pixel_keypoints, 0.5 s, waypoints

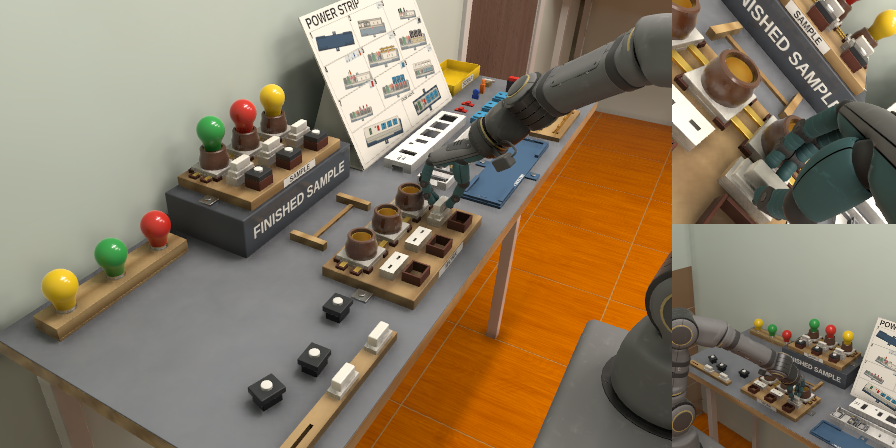R 169 -40 1019, -4 83 56, -88 -30 37, 15, tips 14 25 104, 20 53 105, 6 52 105. Base. Camera 578, 0 -84 -54

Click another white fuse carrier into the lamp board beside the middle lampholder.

R592351452596463454571452457t499497501i500504501m500504500 B500500500
